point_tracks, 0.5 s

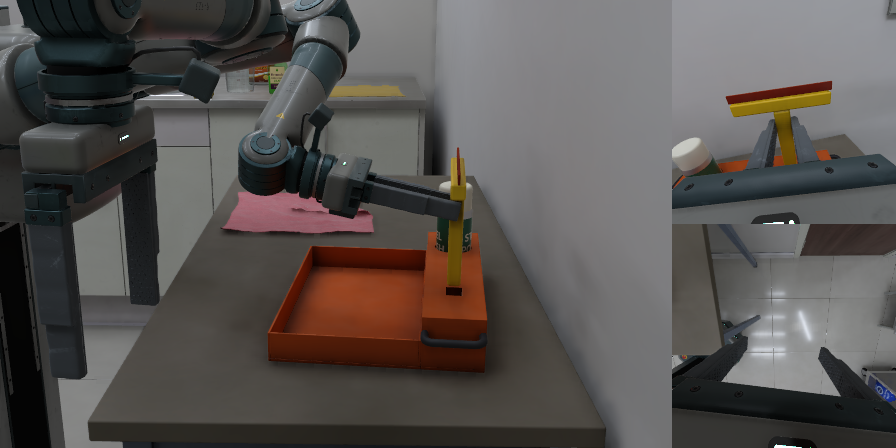R -182 79 669, 0 95 30, -18 29 -94, 128. L 154 -23 1114, 97 23 -6, -13 29 -95, 26. Base. Camera 504, 0 -96 -30
0: (95.9, 176.3, 0.633)
1: (145.5, 287.7, 0.738)
2: (64.0, 362.7, 0.599)
10: (362.5, 185.1, 1.121)
11: (449.7, 210.3, 1.092)
12: (449.6, 200.9, 1.136)
base: (0.000, 0.000, 0.000)

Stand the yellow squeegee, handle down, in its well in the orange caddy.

0: (95.7, 176.4, 0.633)
1: (145.4, 288.0, 0.738)
2: (63.8, 362.8, 0.599)
10: (363.4, 200.5, 1.128)
11: (450.0, 223.1, 1.111)
12: (450.0, 218.7, 1.130)
